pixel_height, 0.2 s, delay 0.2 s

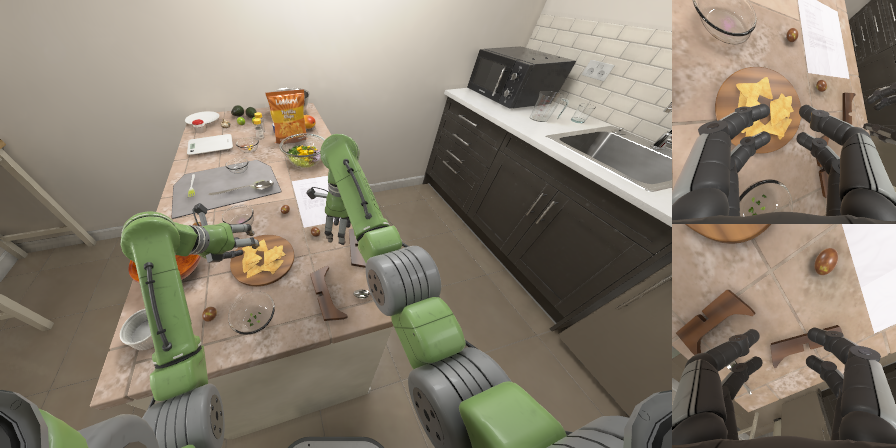R 11 538 512, 0 100 0, 24 0 97, 53, tips 18 -35 146, 18 35 147, -18 35 147, -18 -35 147. L -245 513 443, 30 75 59, 89 -44 11, 32, tips 18 24 147, 18 -24 146, -18 -24 146, -18 24 146. Base. Head 0 45. Camera 653, 0 71 71, 100 0 0

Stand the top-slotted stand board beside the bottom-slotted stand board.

R348236089500577500501t500500500i500500500m500500500r500500500 L243242140500500500501t500500500i500500501m500500501r500500501 B500500500
